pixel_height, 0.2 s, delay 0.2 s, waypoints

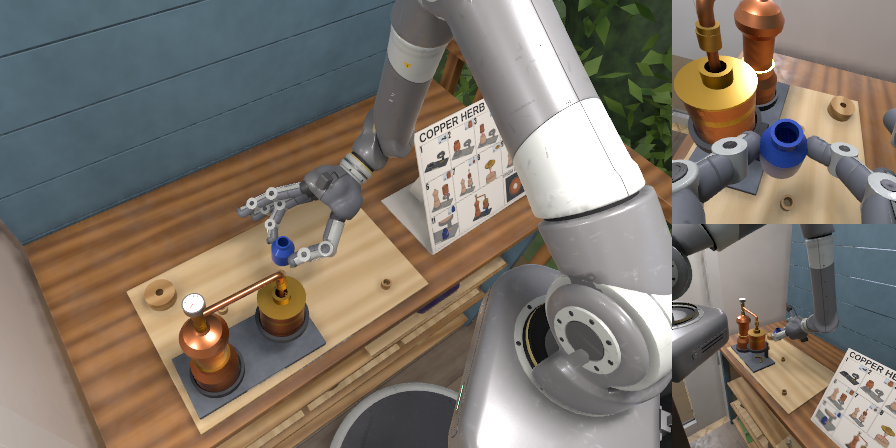R -36 751 482, -64 54 -55, -70 -11 70, 36, tips 0 -31 175, 30 95 176, 0 28 177, -30 97 176. Base. Camera 940, 6 81 58, 100 -7 0

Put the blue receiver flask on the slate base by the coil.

R326271149499533500486t500519494i500501500m500474491r500500500 B500500500
